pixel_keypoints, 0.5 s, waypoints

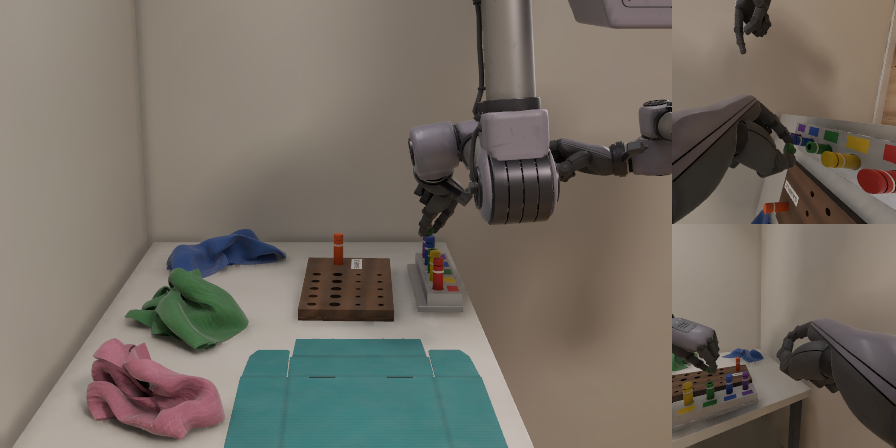R 376 -77 1701, -76 64 1, -56 -67 48, 0, tips 32 78 94, 26 110 122, 5 40 64, -11 38 59, -27 36 54. L 164 5 1616, -31 76 57, -59 32 -74, 4, tips 14 -33 124, 22 -60 126, 5 -44 65, -12 -42 57, -28 -40 52. Base. Camera 533, 0 -97 -25

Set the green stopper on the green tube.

R750375500704442500697432500t500500500i500500500m500500500r500500500l500500500 L623431500593512502599508500t502492498i499508497m500500500r500500500l500500500
